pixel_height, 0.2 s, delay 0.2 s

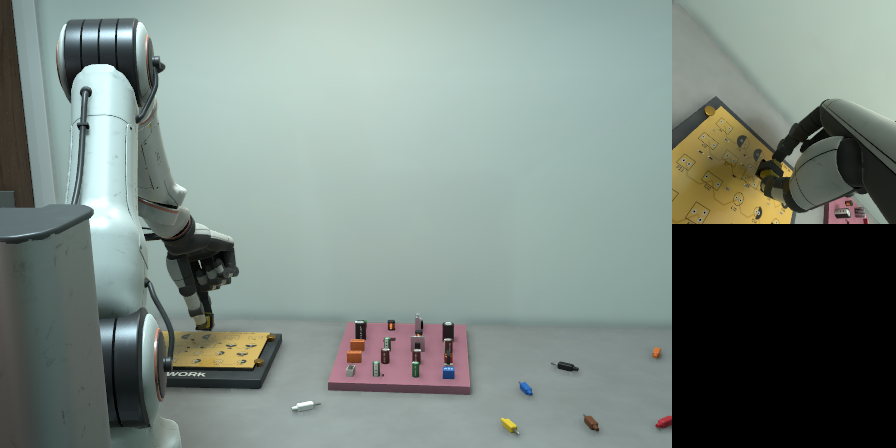R -254 497 1441, 23 97 3, 8 -5 100, 8, tips 31 45 178, 32 91 180, 8 57 91, -14 54 83, -30 53 77. Base. Camera 593, -1 23 97, 100 3 0

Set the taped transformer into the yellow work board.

R207319078501499498499t500501500i500499500m500500500r499500500l501500500 B500500500
